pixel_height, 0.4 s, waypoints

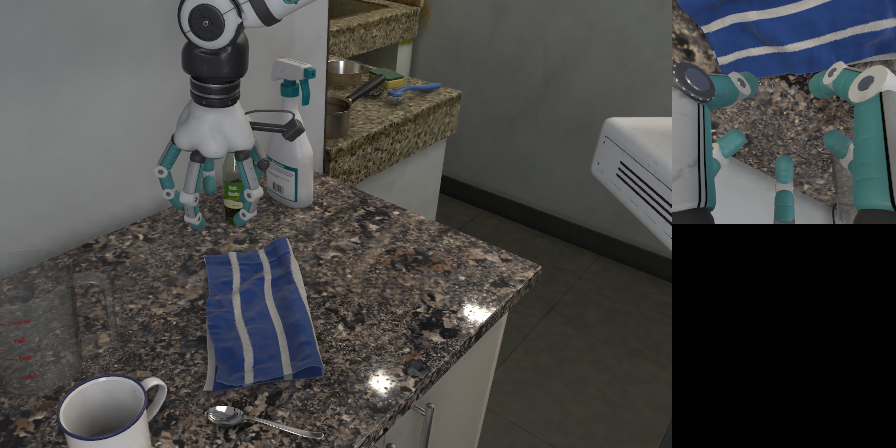R -146 416 743, -7 100 4, -80 -3 -59, 75, tips 0 -45 146, 43 -14 147, 27 37 146, -26 37 146, -43 -14 146. Camera 583, 2 51 86, 100 -4 0

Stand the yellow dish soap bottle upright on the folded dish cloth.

R224132210508498510499t500500500i501500500m500500500r500500500l499499500
